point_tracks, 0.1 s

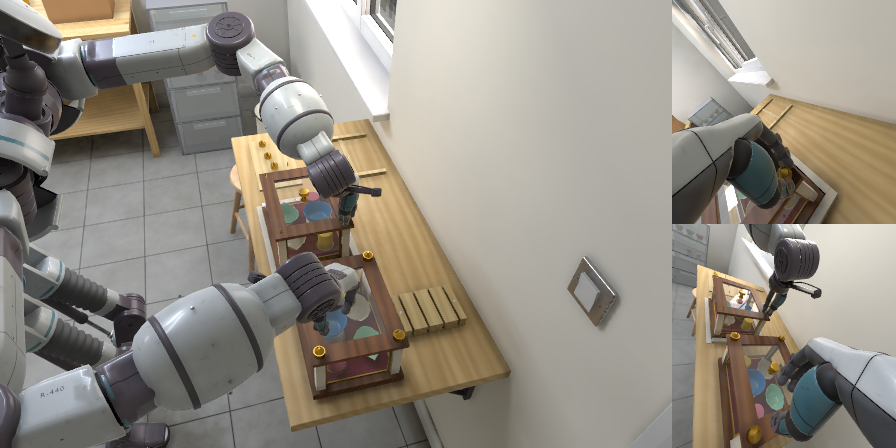R -7 180 1010, -1 72 69, 50 -59 63, 42, tips 21 27 153, 34 89 155, 9 89 154. L 25 -22 1316, -1 72 70, -14 69 -71, 13, tips 21 -41 152, 34 -74 155, 8 -75 154. Base. Camera 1067, 1 -72 -70
0: (331.6, 274.6, 0.927)
1: (323.3, 326.0, 0.990)
2: (339.3, 303.6, 1.029)
3: (0.021, 0.027, 0.153)
4: (0.034, 0.089, 0.155)
5: (0.009, 0.089, 0.154)
10: (346.0, 177.8, 1.232)
11: (344.0, 218.7, 1.304)
12: (345.6, 209.9, 1.328)
13: (0.021, -0.041, 0.152)
14: (0.034, -0.074, 0.155)
15: (0.008, -0.075, 0.154)
base: (0.000, 0.000, 0.000)

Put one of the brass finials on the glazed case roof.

0: (331.6, 274.3, 0.927)
1: (323.2, 325.8, 0.990)
2: (339.4, 303.2, 1.029)
4: (0.034, 0.090, 0.154)
5: (0.009, 0.089, 0.155)
10: (346.3, 176.8, 1.232)
11: (343.2, 216.0, 1.308)
12: (346.9, 211.4, 1.321)
13: (0.023, -0.053, 0.149)
14: (0.033, -0.068, 0.153)
15: (0.008, -0.072, 0.152)
